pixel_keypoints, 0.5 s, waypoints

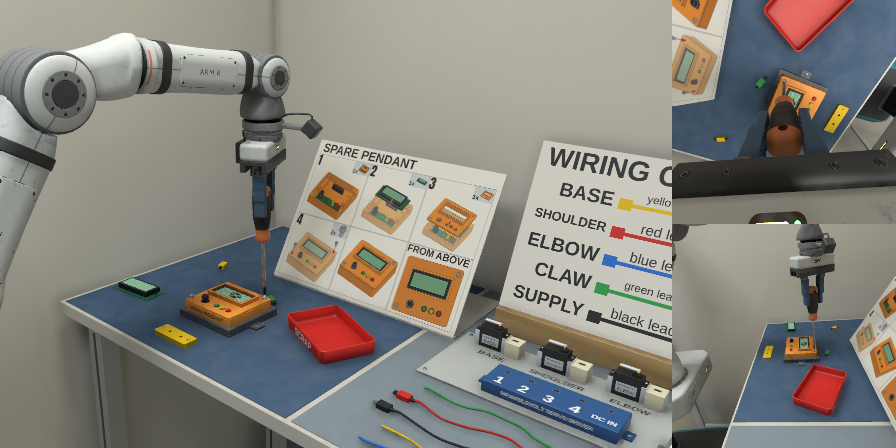R -124 -30 1188, -3 94 33, -21 31 -93, 31. Camera 566, 2 -95 -32

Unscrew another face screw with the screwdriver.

R427371500439473483416474517
